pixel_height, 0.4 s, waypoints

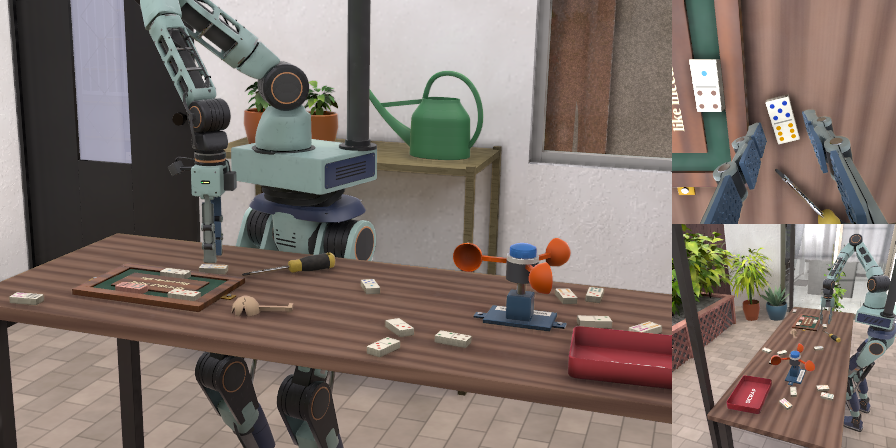R -255 539 1934, 0 100 0, 10 0 99, 46. Base. Camera 590, 0 24 97, 100 0 0

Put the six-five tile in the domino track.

R212258029
